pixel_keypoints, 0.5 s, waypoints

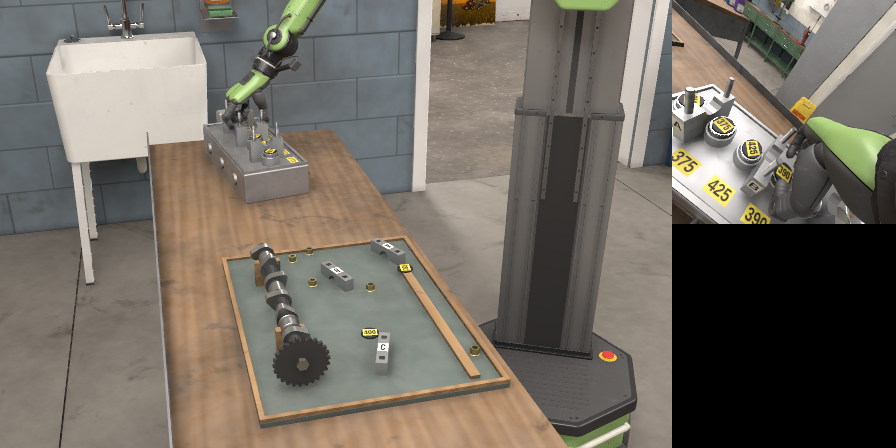R -211 -224 1885, 2 90 43, -88 22 -42, 21, tips 17 22 106, 17 72 108, 7 43 74, -10 40 66. Base. Camera 1562, -1 -90 -43

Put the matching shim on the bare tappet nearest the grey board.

R406239483419314485400318483t500500500i500500500m500500500r500500500 B500500500
